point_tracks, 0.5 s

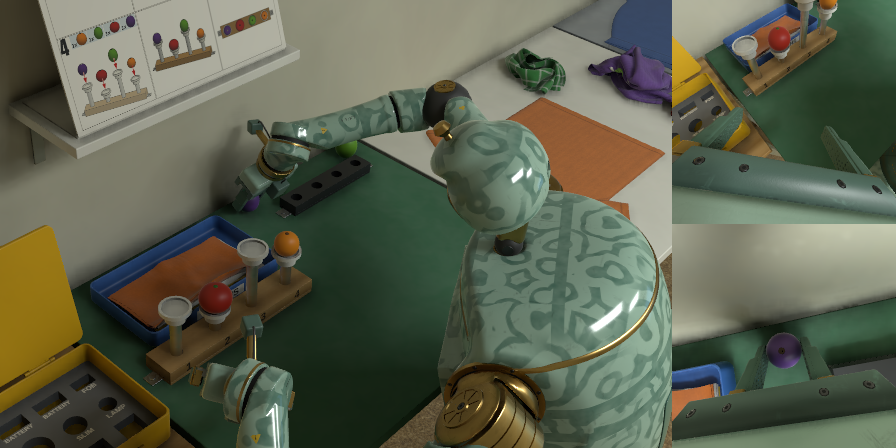R -171 -50 1934, -43 47 77, 66 -42 62, 45. L -141 229 1402, -23 10 97, 94 27 19, 110. Base. Camera 1172, 7 -79 -60
0: (270.7, 166.3, 1.841)
1: (235.7, 204.3, 1.914)
2: (259.3, 191.0, 1.954)
10: (247.4, 389.8, 1.286)
11: (279.0, 395.0, 1.415)
12: (191.1, 373.5, 1.390)
base: (0.000, 0.000, 0.000)

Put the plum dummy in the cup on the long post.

0: (281.9, 156.0, 1.802)
1: (246.4, 194.8, 1.876)
2: (268.9, 182.3, 1.914)
10: (247.4, 389.9, 1.286)
11: (279.1, 395.1, 1.415)
12: (190.9, 373.5, 1.390)
